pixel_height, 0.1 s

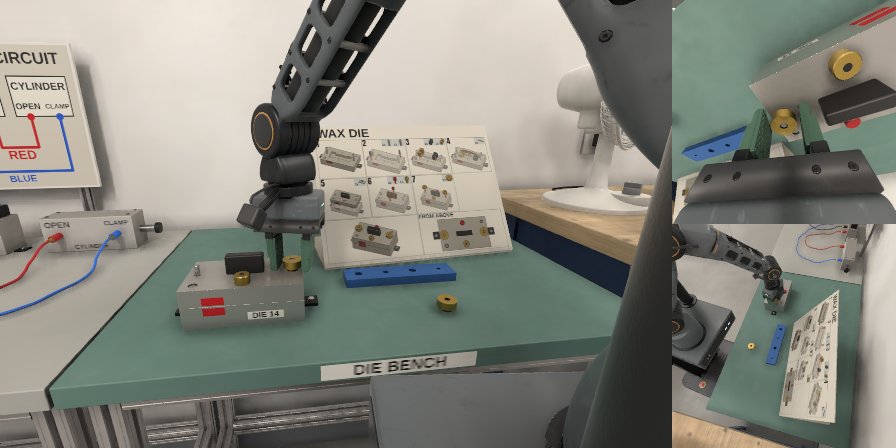R -68 199 460, 0 100 0, -99 0 13, 36. Base. Camera 276, 0 30 95, 100 1 0

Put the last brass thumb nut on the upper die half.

R291256081 B500500500
